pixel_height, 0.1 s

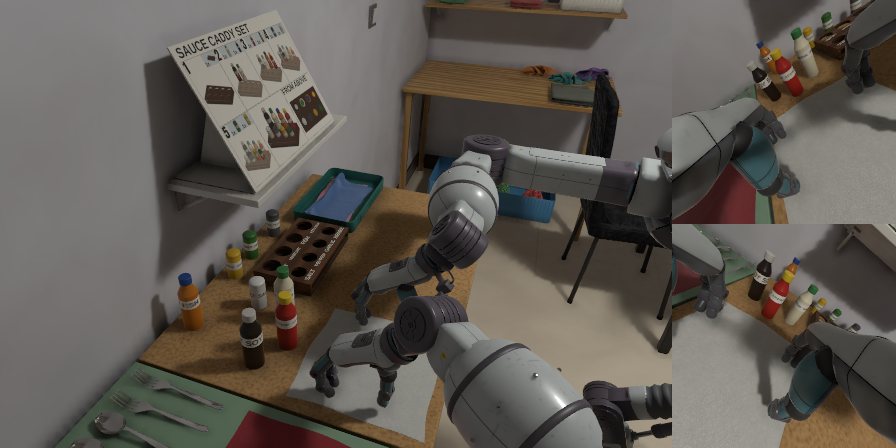R 107 730 772, -1 100 0, -93 -1 36, 74, tips 21 11 153, 30 105 155, 6 106 154. L 39 732 598, 0 100 1, 94 0 -34, 74, tips 21 -10 153, 30 -105 154, 6 -105 154. Base. Camera 768, 0 53 85, 100 0 0

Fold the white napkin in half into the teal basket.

R385322032500500500501t500500500i500501500m500500500 L356390030500500500501t500500500i500500500m500500500 B500500500
